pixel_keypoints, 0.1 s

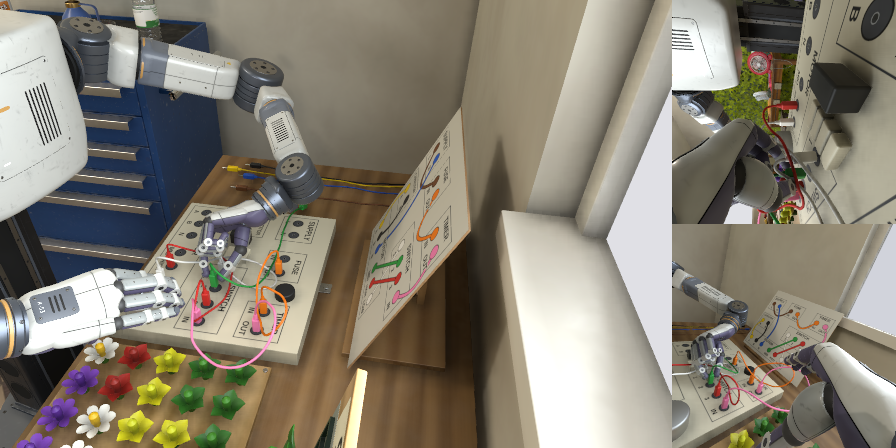R -260 109 639, 21 36 91, 84 -54 2, 96, tips 15 -12 123, 21 106 124, 4 106 125, -13 107 122, -28 104 102. L -212 83 886, -24 95 -20, 97 24 -3, 4, tips 15 -33 124, 16 -60 125, 7 -44 70, -10 -41 62, -21 -39 57. Base. Camera 661, 2 -80 -60

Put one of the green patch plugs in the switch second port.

R228593500t500500500i500500500r500500500 L396467486382567490372563490t500495499i500504499m500500503r500500503l500500502 B500500500
